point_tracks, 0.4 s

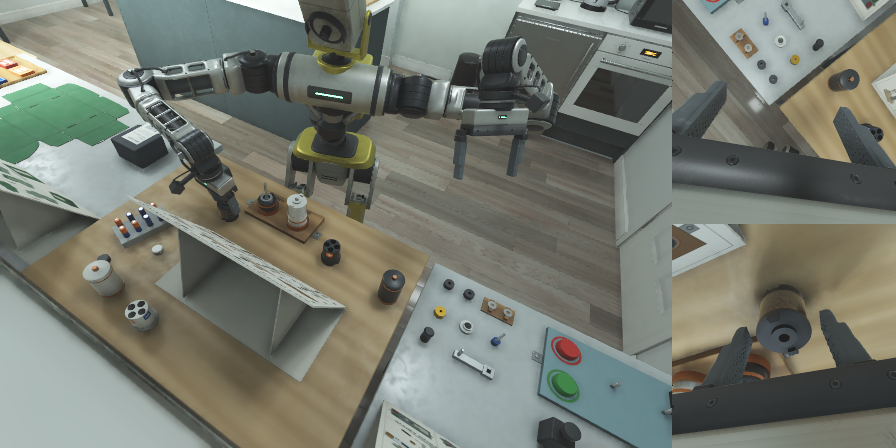R -305 -58 886, 3 55 84, -79 -50 35, 70. L 306 -107 654, 1 93 35, -98 7 -16, 110. Base. Camera 704, 7 -65 -75
0: (209.4, 172.6, 0.786)
1: (236.2, 209.8, 0.870)
2: (214.3, 194.4, 0.902)
10: (494.6, 108.2, 0.611)
11: (455.4, 172.1, 0.643)
12: (513.3, 169.1, 0.664)
base: (0.000, 0.000, 0.000)

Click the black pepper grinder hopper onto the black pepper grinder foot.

0: (210.6, 176.2, 0.796)
1: (236.9, 212.8, 0.880)
2: (215.3, 197.5, 0.912)
10: (494.5, 108.1, 0.611)
11: (455.4, 172.0, 0.643)
12: (513.3, 169.1, 0.664)
